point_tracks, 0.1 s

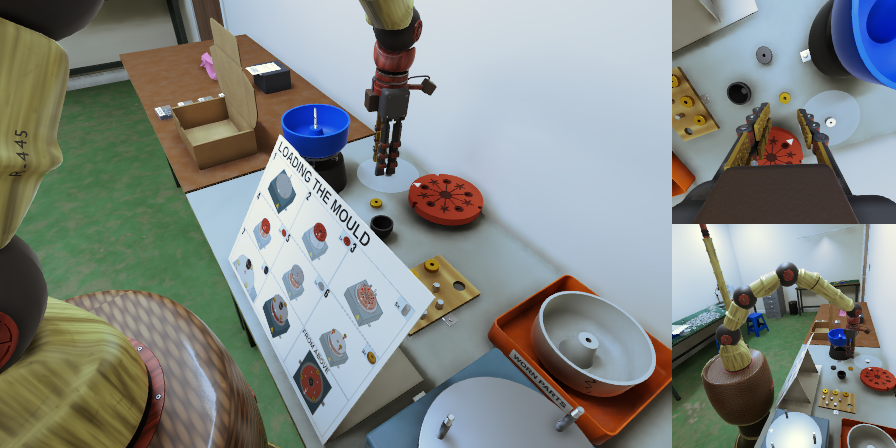R 105 -147 845, -2 73 68, -22 -67 71, 44. Base. Camera 613, 1 -73 -69
0: (386.6, 109.4, 0.763)
1: (385.1, 166.6, 0.822)
2: (376.5, 151.3, 0.867)
base: (0.000, 0.000, 0.000)

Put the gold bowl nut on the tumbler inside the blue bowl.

0: (383.3, 130.2, 0.795)
1: (383.9, 183.4, 0.855)
2: (372.8, 168.2, 0.899)
